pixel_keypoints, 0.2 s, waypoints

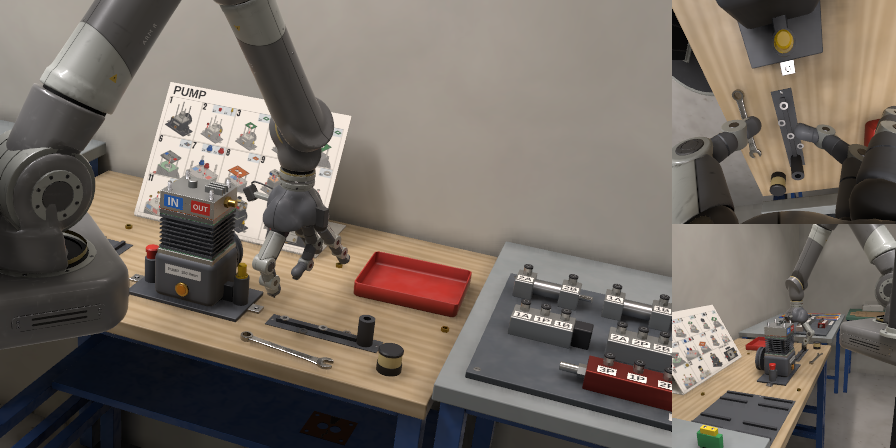R -82 97 1633, -9 92 38, 56 -27 78, 42, tips 0 -42 168, 30 125 157, 0 23 161, -30 125 157. Base. Camera 1596, 9 -92 -39

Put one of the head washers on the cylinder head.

R454513508442613513458600504t500513490i500500500m500497499r500499500
